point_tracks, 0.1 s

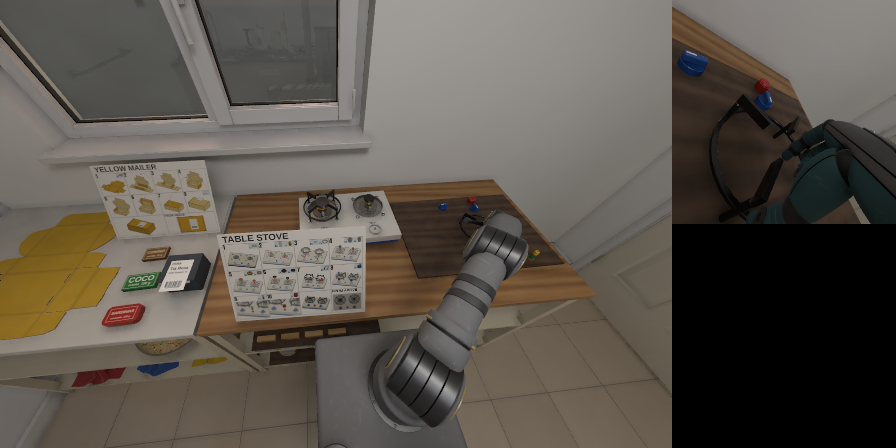R 571 29 879, 9 57 81, 66 -65 38, 41, tips 13 3 105, 13 76 106, 5 37 63. Base. Head -6 49. Camera 755, 0 -66 -75
0: (495.6, 211.5, 0.781)
1: (477.4, 235.5, 0.867)
2: (483.7, 225.3, 0.890)
3: (0.013, 0.003, 0.105)
4: (0.013, 0.076, 0.106)
5: (0.005, 0.037, 0.063)
base: (0.000, 0.000, 0.000)
head: (-0.099, 0.851)

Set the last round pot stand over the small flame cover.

0: (494.1, 211.0, 0.783)
1: (476.1, 235.0, 0.869)
2: (482.4, 224.9, 0.892)
